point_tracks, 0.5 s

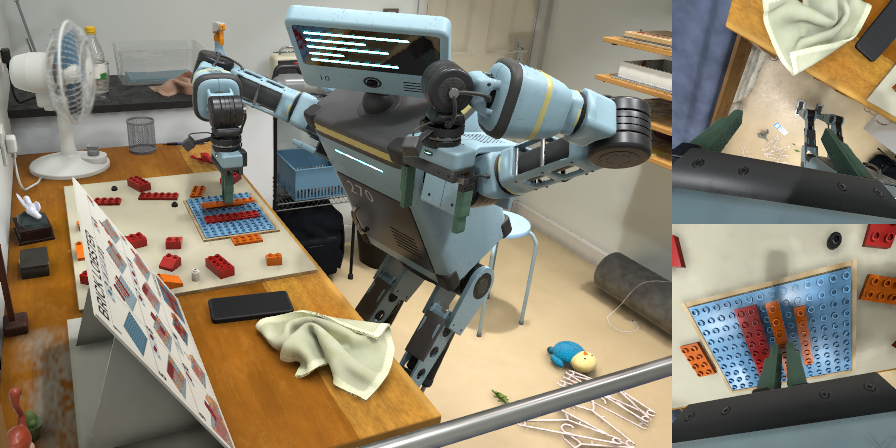R -258 -65 1505, -5 90 42, -39 -41 82, 9. L 158 -20 1046, -5 90 42, -61 -36 71, 110. Base. Camera 645, 5 -91 -42
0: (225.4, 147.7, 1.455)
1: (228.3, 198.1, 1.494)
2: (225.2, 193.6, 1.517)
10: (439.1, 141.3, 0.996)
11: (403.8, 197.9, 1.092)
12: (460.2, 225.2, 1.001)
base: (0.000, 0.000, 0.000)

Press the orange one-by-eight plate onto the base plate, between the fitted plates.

0: (225.5, 151.3, 1.458)
1: (228.0, 200.8, 1.501)
2: (225.8, 197.7, 1.518)
10: (439.0, 141.2, 0.996)
11: (403.7, 197.8, 1.092)
12: (460.1, 225.2, 1.000)
